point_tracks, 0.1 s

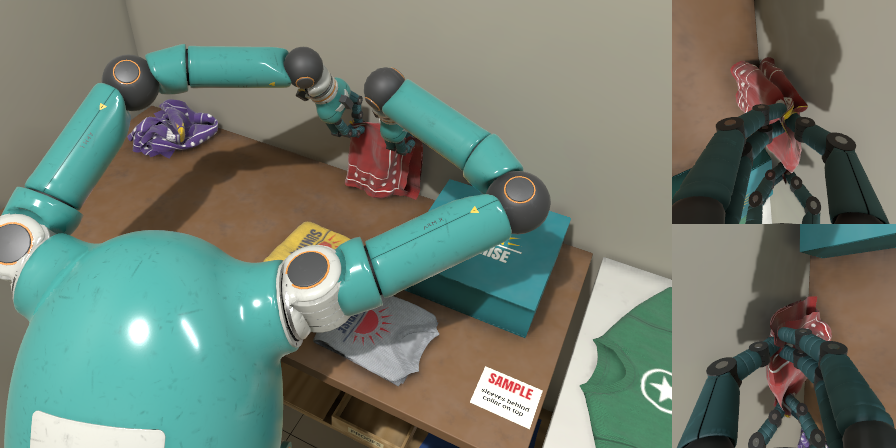R 144 -173 1250, 26 24 94, -39 91 -12, 0, tips 0 -13 145, 12 2 145, -12 0 146. L 42 -210 1292, 43 30 85, 40 -91 12, 0, tips 0 9 145, 12 -5 146, -12 -3 148. Base. Camera 897, 0 -74 -68
0: (395.3, 115.5, 1.137)
1: (406.9, 134.7, 1.251)
2: (403.3, 143.4, 1.248)
3: (0.000, -0.013, 0.145)
4: (0.012, 0.002, 0.145)
5: (-0.012, 0.000, 0.146)
10: (330.2, 97.2, 1.190)
11: (356.7, 120.1, 1.293)
12: (353.0, 128.5, 1.291)
13: (0.000, 0.009, 0.145)
14: (0.012, -0.005, 0.146)
15: (-0.012, -0.003, 0.148)
base: (0.000, 0.000, 0.000)

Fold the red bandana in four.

0: (394.2, 121.8, 1.139)
1: (404.8, 141.5, 1.253)
2: (401.1, 150.1, 1.250)
3: (0.000, -0.002, 0.140)
4: (0.012, -0.006, 0.142)
5: (-0.012, -0.009, 0.141)
10: (328.6, 103.6, 1.192)
11: (354.2, 127.1, 1.296)
12: (350.5, 135.4, 1.293)
13: (0.000, -0.004, 0.139)
14: (0.012, 0.001, 0.143)
15: (-0.012, 0.010, 0.141)
